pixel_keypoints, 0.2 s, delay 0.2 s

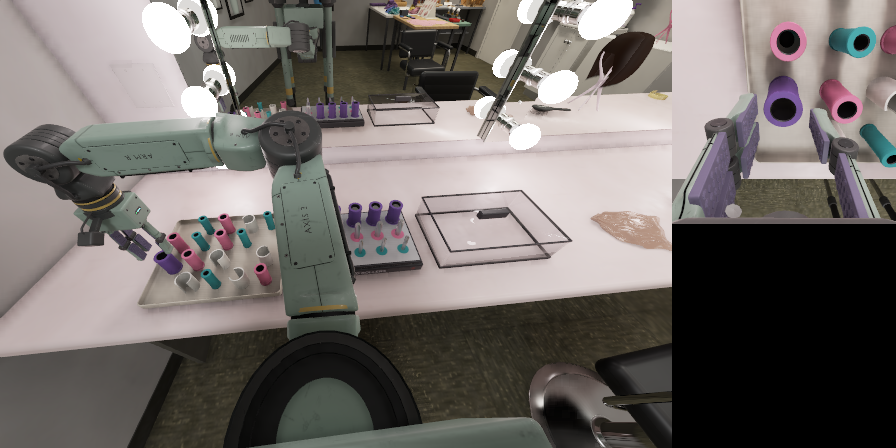R -429 56 527, 0 66 75, 99 -8 6, 44. Base. Head -6 49. Camera 533, 0 -66 -75

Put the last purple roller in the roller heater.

R283486515 B500500500
